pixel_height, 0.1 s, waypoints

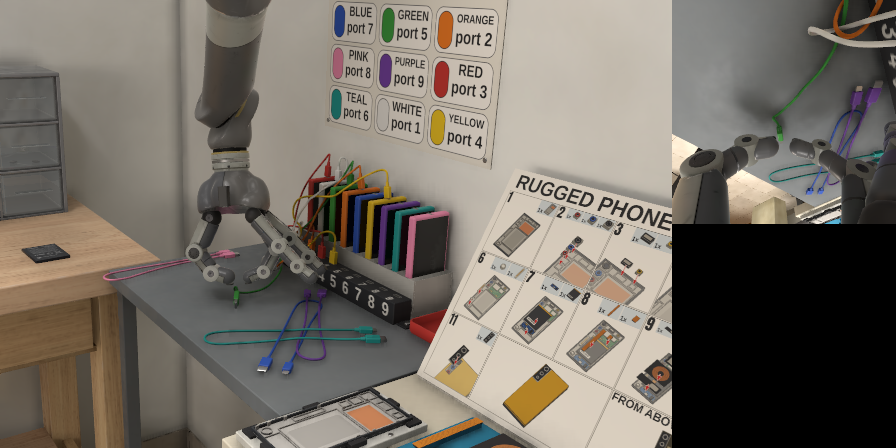R -136 436 1120, 10 97 -24, 99 -13 -9, 12, tips 0 -19 158, 30 124 157, 0 17 160, -30 119 162. Base. Camera 473, 1 29 96, 100 -4 0

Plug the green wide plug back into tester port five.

R241282034500497500495t500504500i500500500m500496500r500506494 B500500500
